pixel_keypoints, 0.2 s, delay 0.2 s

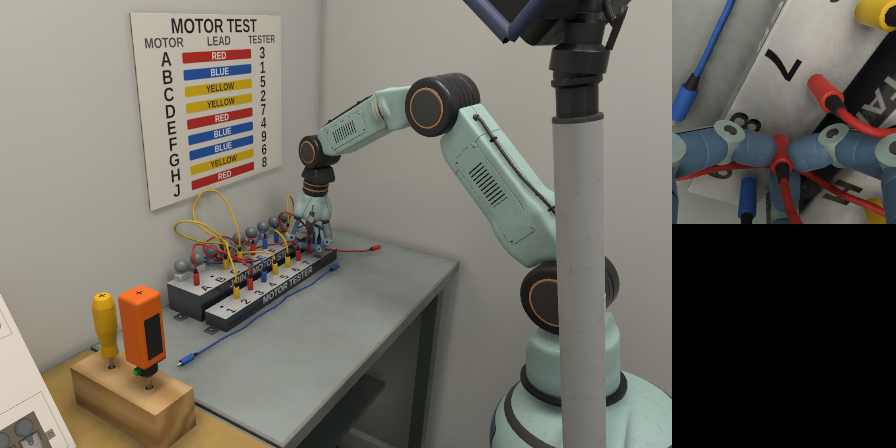R -68 60 1303, -13 90 42, -85 -32 43, 7, tips 0 -14 133, 8 6 132, -9 6 131. Base. Camera 587, 3 -93 -37

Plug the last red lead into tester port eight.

R477471502475540503468535501t500517487i481488481m520488483 B500500500
